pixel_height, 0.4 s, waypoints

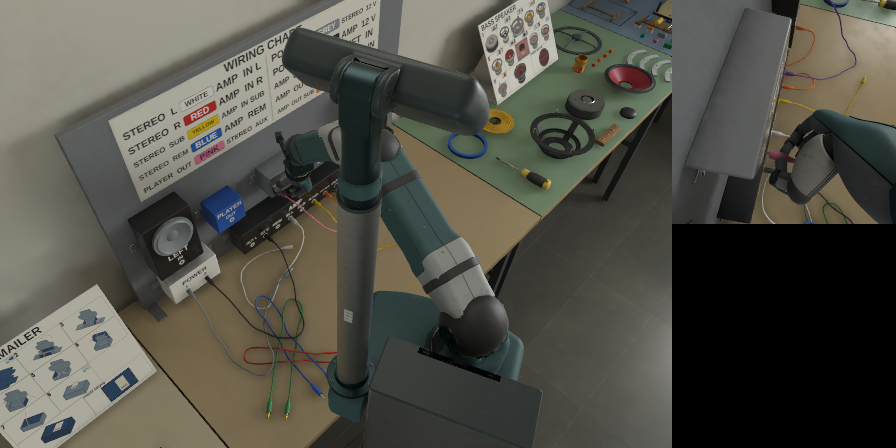R -154 1128 1037, -68 74 -1, 69 64 34, 0, tips 18 35 106, 19 55 108, 7 45 63. Base. Camera 1326, 0 77 64, 100 0 0

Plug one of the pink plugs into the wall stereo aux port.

R278193196500500500501t503520487i505481486m500500499 B500500500
